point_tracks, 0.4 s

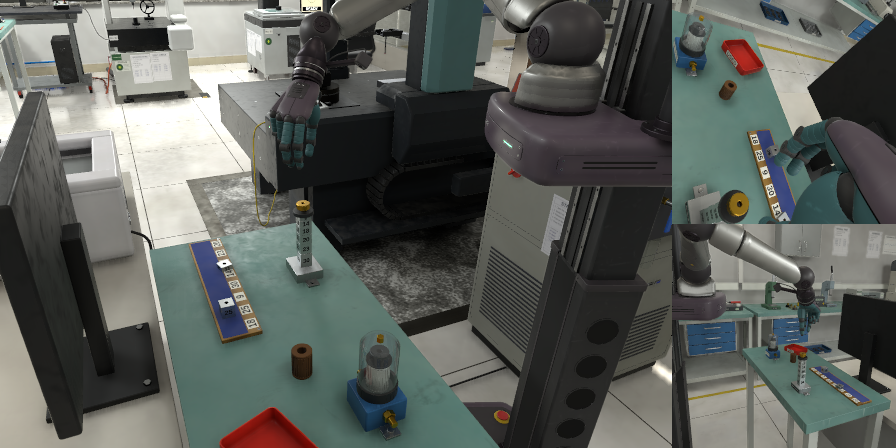R -64 -130 969, -2 88 47, -37 43 -82, 48, tips 15 16 124, 24 78 125, 6 78 125, -10 40 64, -21 38 58. Base. Camera 1455, 1 -88 -47
0: (300.6, 91.3, 0.913)
1: (308.8, 149.1, 0.997)
2: (293.7, 160.5, 0.941)
3: (0.015, 0.016, 0.124)
4: (0.024, 0.078, 0.125)
5: (0.006, 0.078, 0.125)
6: (-0.010, 0.040, 0.064)
7: (-0.021, 0.038, 0.058)
base: (0.000, 0.000, 0.000)

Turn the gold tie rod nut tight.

0: (300.5, 90.1, 0.912)
1: (308.8, 148.0, 0.996)
2: (293.6, 159.3, 0.940)
5: (0.006, 0.079, 0.125)
6: (-0.010, 0.040, 0.065)
7: (-0.021, 0.039, 0.059)
